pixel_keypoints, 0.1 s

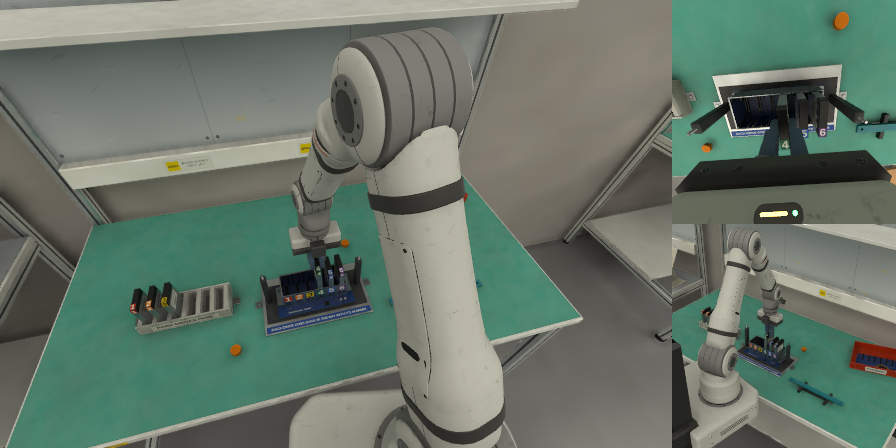R -49 98 781, -1 70 72, 97 -17 17, 13. Base. Camera 775, 0 -68 -73

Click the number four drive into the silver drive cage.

R478515518476564518484562515 B500500500
